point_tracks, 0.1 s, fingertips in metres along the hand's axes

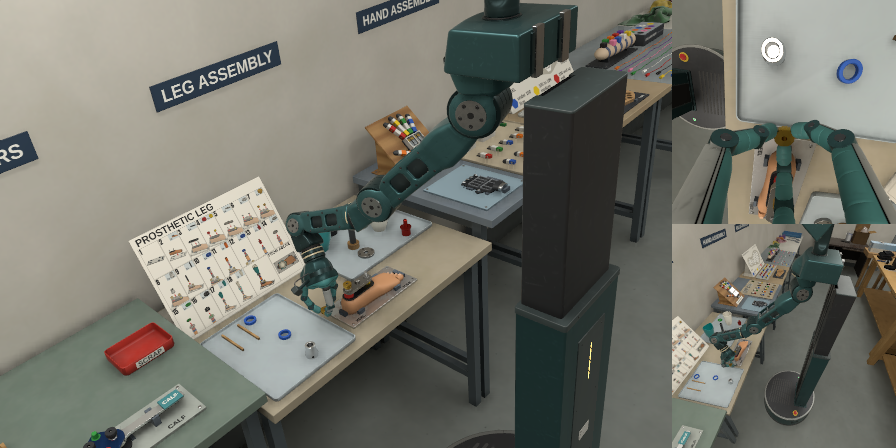R -30 227 1688, 14 86 50, -41 -41 82, 19, tips 0 -18 152, 16 9 152, -15 9 152. Base. Camera 1119, -14 -86 -50
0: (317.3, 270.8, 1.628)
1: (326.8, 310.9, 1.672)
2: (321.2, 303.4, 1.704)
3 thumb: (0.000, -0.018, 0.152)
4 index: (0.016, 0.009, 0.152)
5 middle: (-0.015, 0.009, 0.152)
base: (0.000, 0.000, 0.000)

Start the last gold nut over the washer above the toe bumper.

0: (317.1, 268.4, 1.624)
1: (325.6, 307.3, 1.674)
2: (322.0, 302.5, 1.694)
3 thumb: (0.000, -0.009, 0.148)
4 index: (0.004, 0.000, 0.145)
5 middle: (-0.004, 0.001, 0.146)
